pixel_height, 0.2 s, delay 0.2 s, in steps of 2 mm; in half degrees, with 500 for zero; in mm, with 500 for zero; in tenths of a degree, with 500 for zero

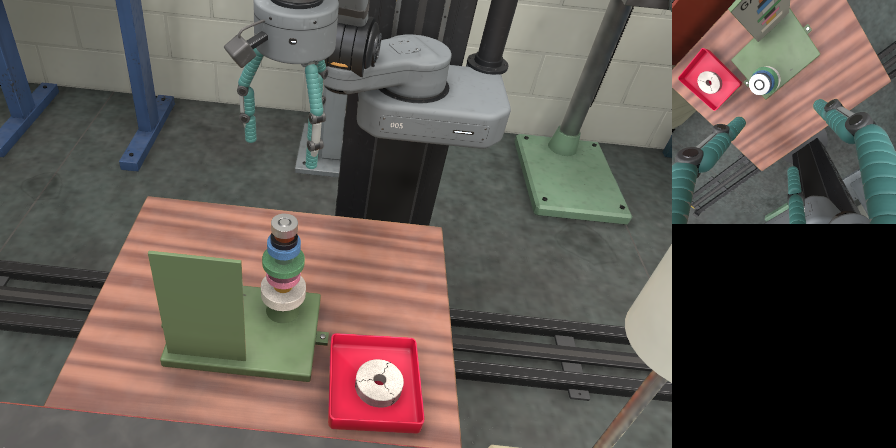R -26 465 683, 0 100 1, -100 0 2, 100. Base. Camera 1499, 5 67 74, 100 -8 0

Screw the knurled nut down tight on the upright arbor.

done
